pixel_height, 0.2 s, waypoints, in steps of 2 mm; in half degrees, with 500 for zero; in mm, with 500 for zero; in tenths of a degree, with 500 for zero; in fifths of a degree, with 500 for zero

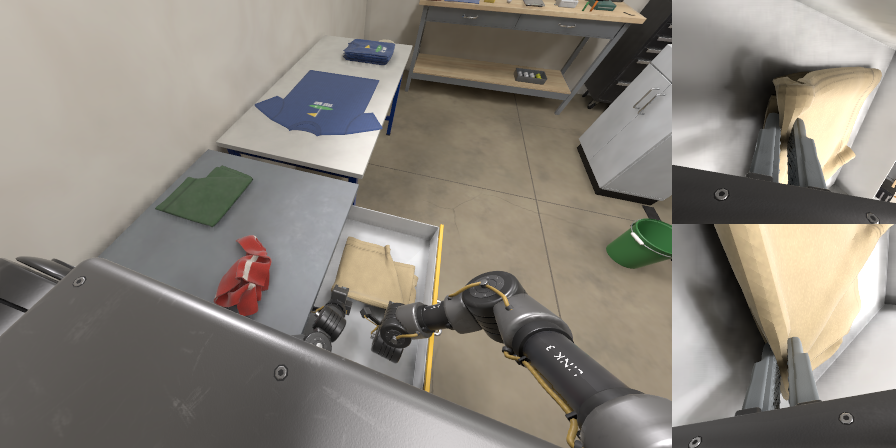R 201 843 247, 31 70 65, 22 -72 66, 8. L 25 843 304, 21 70 68, 22 -72 66, 8. Base. Head 20 54. Camera 1531, 0 81 58, 100 0 0

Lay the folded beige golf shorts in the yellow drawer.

R393308343501500500496 L342292342500500500496 B500500500 E499500
